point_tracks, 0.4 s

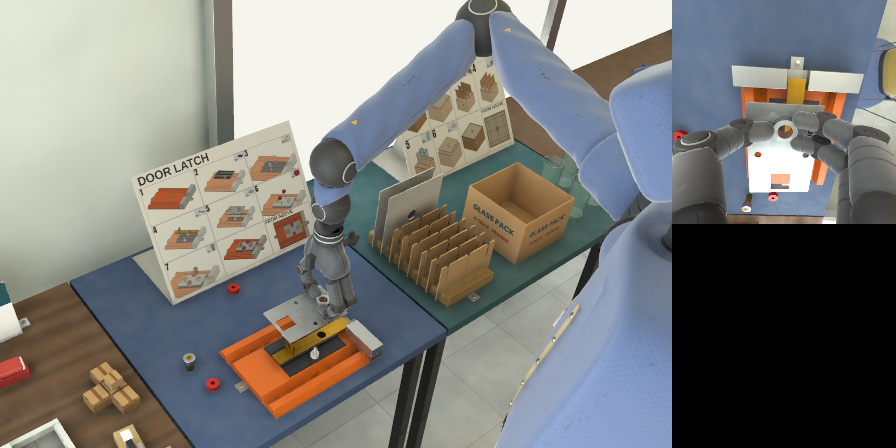R -28 168 1654, -7 78 62, 63 52 -58, 19, tips 0 -23 158, 15 19 160, -15 19 161. Base. Camera 1283, 7 -77 -64
0: (325.2, 259.7, 1.580)
1: (315.9, 297.0, 1.666)
2: (327.2, 307.6, 1.643)
3: (0.000, -0.023, 0.158)
4: (0.015, 0.019, 0.160)
5: (-0.015, 0.019, 0.161)
base: (0.000, 0.000, 0.000)

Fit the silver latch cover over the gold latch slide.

0: (325.2, 275.6, 1.581)
1: (319.3, 314.8, 1.661)
2: (326.3, 321.3, 1.647)
3: (0.000, -0.004, 0.147)
4: (0.015, 0.001, 0.151)
5: (-0.015, 0.001, 0.150)
